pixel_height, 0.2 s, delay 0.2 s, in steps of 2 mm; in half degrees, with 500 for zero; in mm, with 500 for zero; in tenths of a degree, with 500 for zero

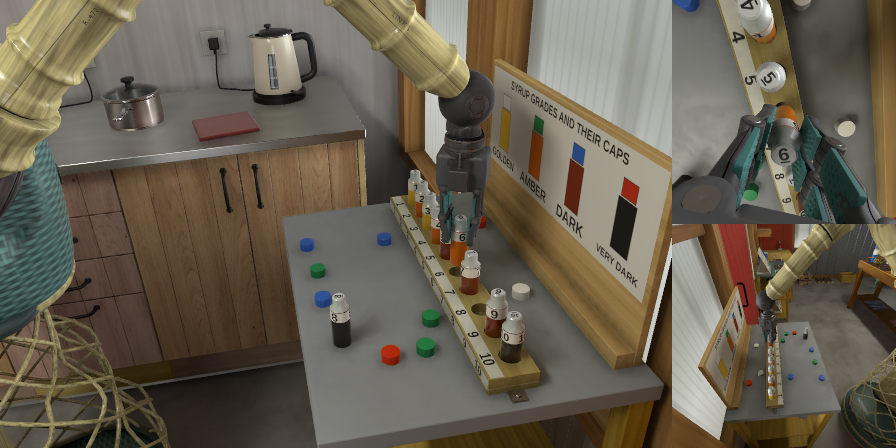R 180 517 888, -1 100 0, 93 1 -36, 28. Base. Camera 1497, -3 49 87, 100 7 0

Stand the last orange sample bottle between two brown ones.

R459230487500500499490 B500500500
